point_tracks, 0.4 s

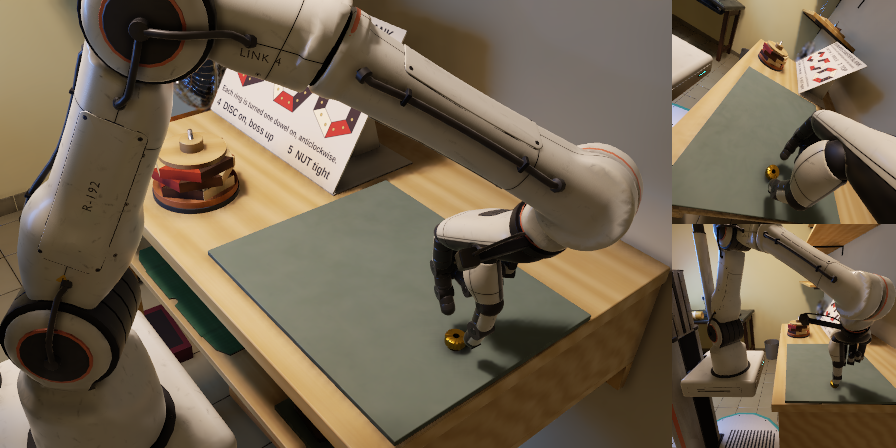R 158 118 885, -2 82 57, -37 -54 76, 23, tips 21 35 177, 22 97 178, 9 62 105, -14 57 94, -30 55 85. Base. Camera 661, 2 -82 -57
0: (472.3, 239.5, 0.817)
1: (468.3, 327.0, 0.869)
2: (451.2, 305.6, 0.902)
3: (0.021, 0.035, 0.177)
4: (0.022, 0.097, 0.178)
5: (0.009, 0.062, 0.105)
6: (-0.014, 0.057, 0.094)
7: (-0.030, 0.055, 0.085)
base: (0.000, 0.000, 0.000)

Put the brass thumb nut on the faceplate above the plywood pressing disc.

0: (471.3, 245.8, 0.822)
1: (467.3, 332.5, 0.874)
2: (450.4, 310.8, 0.907)
4: (0.021, 0.097, 0.178)
5: (0.008, 0.062, 0.105)
